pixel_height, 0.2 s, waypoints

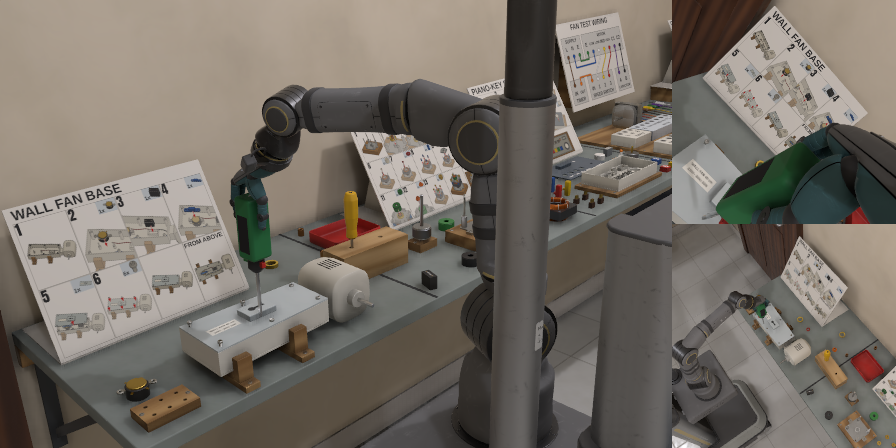R -159 429 1142, 1 100 -4, -68 4 73, 36, tips 13 14 105, 17 63 105, 4 63 106. Base. Camera 703, -2 36 93, 100 5 0

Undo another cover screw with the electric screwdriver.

R261222264500500500485t503534489i500478494m500489497 B500500500
